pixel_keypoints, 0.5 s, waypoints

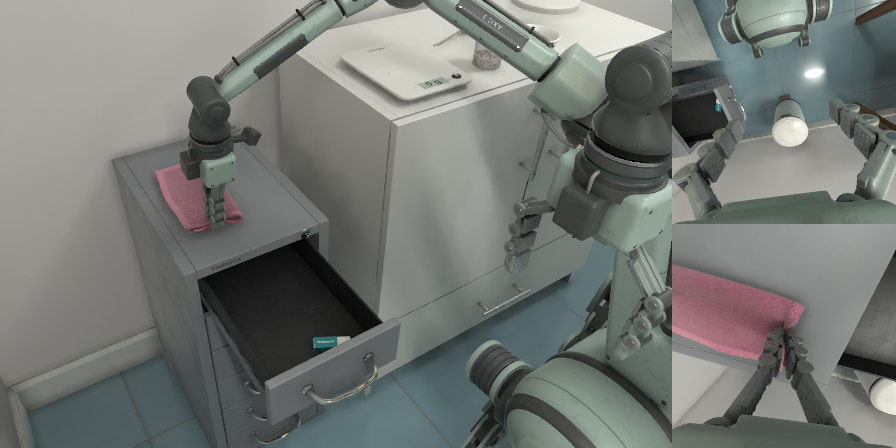R -213 -13 1020, -11 68 73, 52 66 -54, 4. L 222 81 561, -2 77 63, 54 54 -64, 116. Camera 1283, 2 -77 -63

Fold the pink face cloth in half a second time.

R372396502375472497380482499 L764478501
